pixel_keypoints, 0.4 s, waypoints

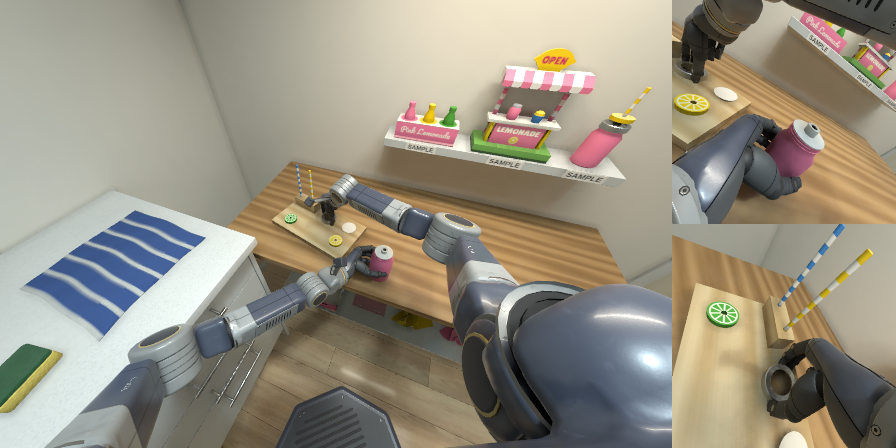R -28 -29 860, 0 69 73, -34 -68 65, 53, tips 15 12 125, 24 80 125, 7 80 125, -10 40 63, -21 39 57. L 138 122 687, 94 24 25, 0 73 -68, 58, tips 15 -11 124, 21 -83 125, 3 -85 125, -12 -84 122, -28 -80 109. Base. Head -19 47. Camera 641, 0 -68 -73

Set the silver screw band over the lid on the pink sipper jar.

R492442462497489473489475460t501522497i499487499m499488498r500500495l500501496 L508546499545571506542545492t501459489i499523496m501515497r501506499l500500500 B500500500
